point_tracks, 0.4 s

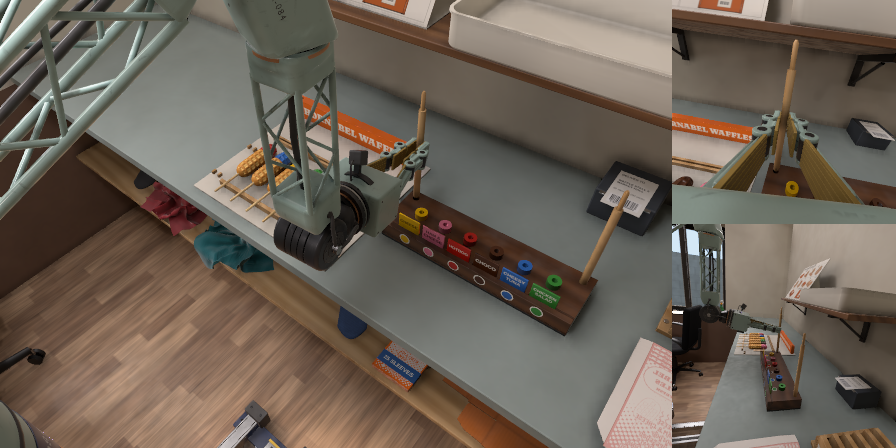R 156 -143 1005, 57 -47 67, 82 39 -43, 12. Camera 1622, -7 -67 -74
0: (383.0, 175.5, 0.924)
1: (407.1, 147.6, 1.011)
2: (421.6, 153.0, 0.998)

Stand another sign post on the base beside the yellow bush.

0: (382.9, 176.7, 0.928)
1: (409.6, 149.9, 1.013)
2: (418.5, 153.3, 1.004)
